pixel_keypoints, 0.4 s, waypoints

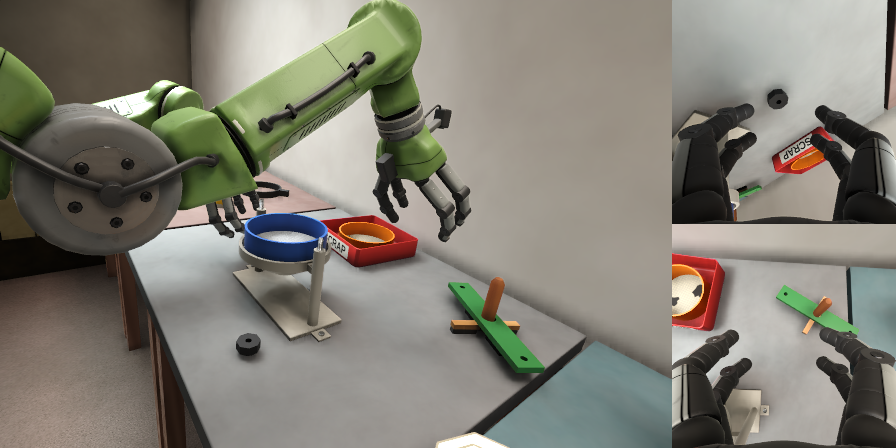R 135 -11 547, 33 73 59, 64 28 -71, 87, tips 18 -56 147, 18 46 147, -18 46 146, -18 -47 147. L -200 -12 770, 32 75 57, 10 -63 77, 65, tips 18 41 147, 18 -40 147, -18 -40 147, -18 40 147. Base. Camera 355, 11 -93 -34

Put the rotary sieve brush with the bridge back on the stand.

R609447522613521499654551514t500516500i500489500m500490500r500511500 L378420499411474497400508503t500500500i500500500m500500500r500500500 B499500501
